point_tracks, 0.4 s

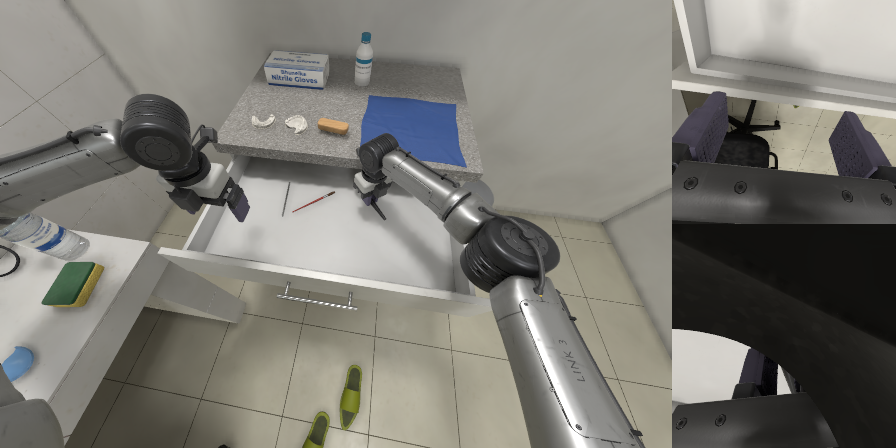R 102 -81 684, 0 51 86, 88 -41 24, 17. L -237 -33 449, 0 51 86, 98 15 -9, 94. Camera 604, 0 -51 -86
0: (374.5, 168.2, 0.581)
1: (363.5, 198.7, 0.680)
2: (373.6, 194.1, 0.689)
10: (181.6, 162.0, 0.346)
11: (243.9, 210.6, 0.444)
12: (190.6, 202.3, 0.454)

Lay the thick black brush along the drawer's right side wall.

0: (394.5, 177.3, 0.556)
1: (384.6, 205.9, 0.659)
2: (390.9, 204.0, 0.661)
10: (181.8, 161.9, 0.346)
11: (244.0, 210.6, 0.444)
12: (190.8, 202.2, 0.454)
